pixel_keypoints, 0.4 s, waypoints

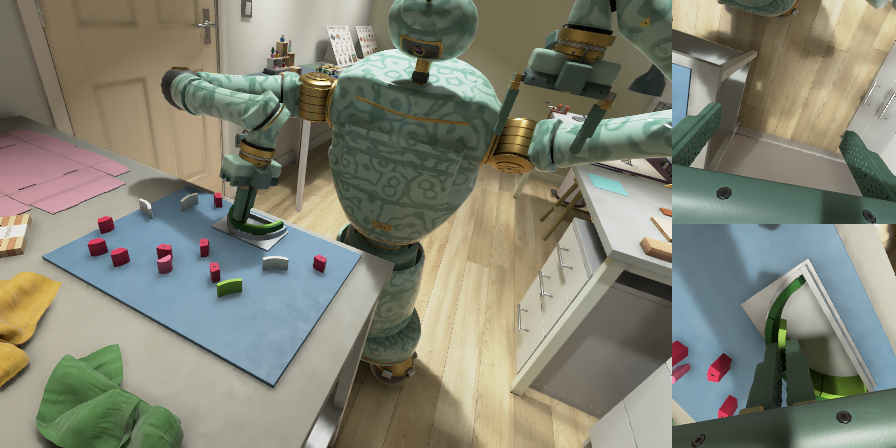R -200 -22 718, -32 87 37, 64 -9 77, 6. L 331 -145 559, -14 82 55, 93 30 -21, 110. Base. Camera 1218, 15 -82 -55

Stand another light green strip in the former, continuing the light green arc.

R418404501397485492414482510 L738249500 B500500500
